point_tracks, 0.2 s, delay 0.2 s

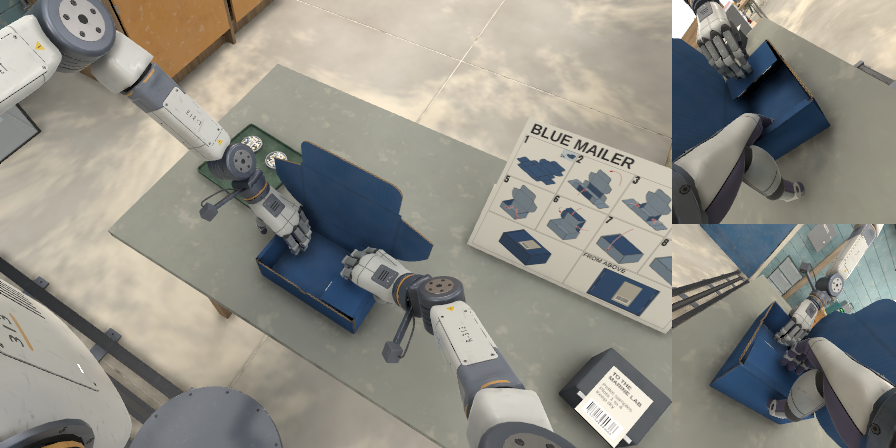R 57 120 860, -7 24 97, -80 -59 9, 55, tips 15 12 124, 21 82 125, 4 82 125, -12 82 122, -27 84 109. L -125 35 979, -3 47 88, -85 -49 22, 75, tips 15 -2 124, 21 -91 126, 4 -92 126, -12 -92 121, -28 -93 107. Base. Camera 1656, -1 -52 -86
0: (373.3, 277.0, 0.744)
1: (379.2, 295.6, 0.857)
2: (348.6, 272.6, 0.864)
3: (0.015, 0.012, 0.124)
4: (0.021, 0.082, 0.125)
5: (0.004, 0.082, 0.125)
6: (-0.012, 0.082, 0.122)
7: (-0.027, 0.084, 0.109)
10: (274.4, 212.5, 0.872)
11: (262.0, 228.3, 0.989)
12: (296.8, 249.2, 0.968)
13: (0.015, -0.002, 0.124)
14: (0.021, -0.091, 0.126)
15: (0.004, -0.092, 0.126)
16: (-0.012, -0.092, 0.121)
17: (-0.028, -0.093, 0.107)
base: (0.000, 0.000, 0.000)

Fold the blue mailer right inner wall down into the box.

0: (363.9, 273.3, 0.752)
1: (379.7, 293.5, 0.860)
2: (348.3, 272.5, 0.875)
4: (0.021, 0.081, 0.125)
5: (0.004, 0.081, 0.125)
10: (274.7, 215.3, 0.880)
11: (261.0, 229.9, 0.997)
12: (295.5, 251.3, 0.977)
13: (0.016, -0.001, 0.124)
14: (0.021, -0.092, 0.125)
17: (-0.028, -0.094, 0.107)
